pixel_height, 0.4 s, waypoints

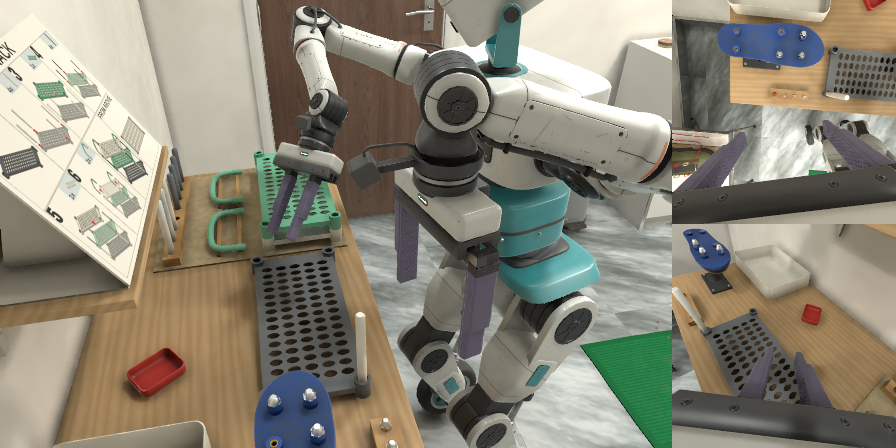R -133 598 871, -38 70 -60, -84 1 53, 36. L 94 441 476, 0 100 0, -39 0 92, 128. Base. Camera 786, -3 56 83, 100 5 0

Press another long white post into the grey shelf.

R251208184501528500500 L435305345500500500500 B500500500
